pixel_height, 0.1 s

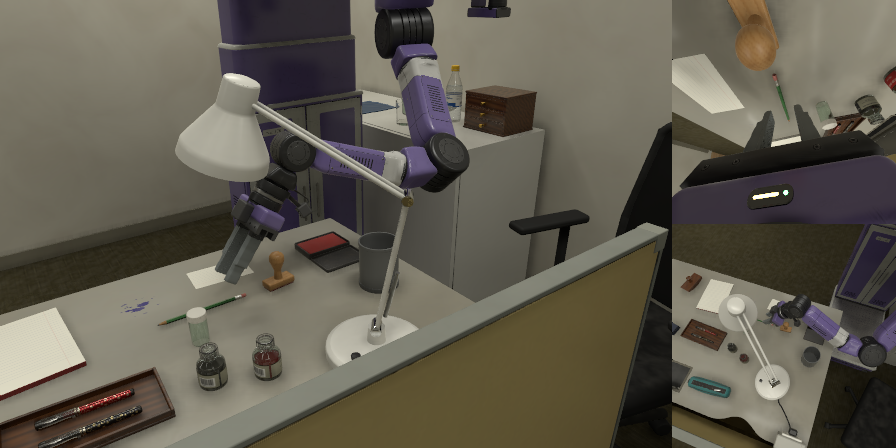R -222 485 869, -50 80 -33, 55 1 -83, 36. Camera 553, -1 41 91, 100 3 0

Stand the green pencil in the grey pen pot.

R222286037500501500500
